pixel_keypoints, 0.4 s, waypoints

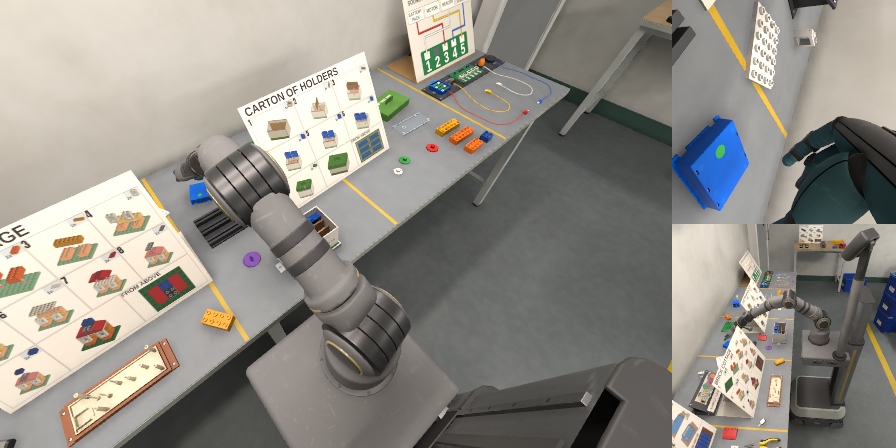R -390 -133 816, -11 -7 99, -98 15 -10, 42, tips 12 2 104, 12 77 105, 5 36 62. Base. Head -40 55. Camera 1467, 0 -57 -82

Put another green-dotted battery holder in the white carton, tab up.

R346419540369424535348431529t500500500i500500500m500500500 B500500500
